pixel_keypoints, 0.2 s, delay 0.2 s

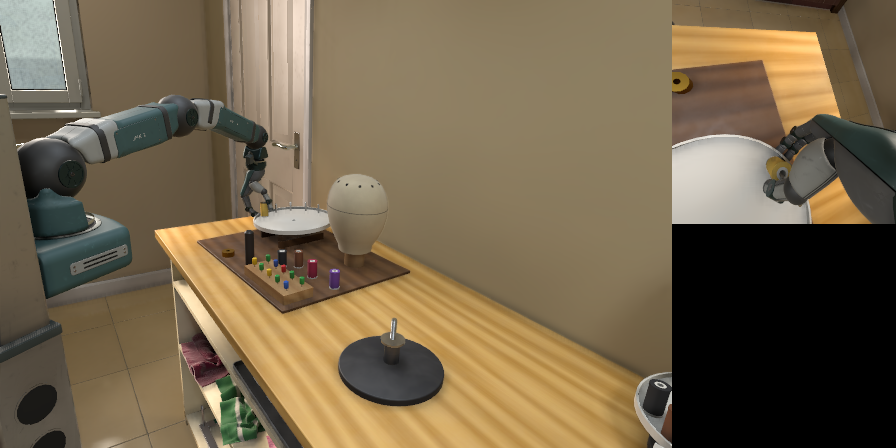R -234 -42 1448, 53 85 4, -76 45 47, 38, tips 15 19 124, 24 72 125, 6 71 125. Camera 1308, 3 -95 -32

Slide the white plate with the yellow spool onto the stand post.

R408424495431468491423477489t501512499i499490498m500491497
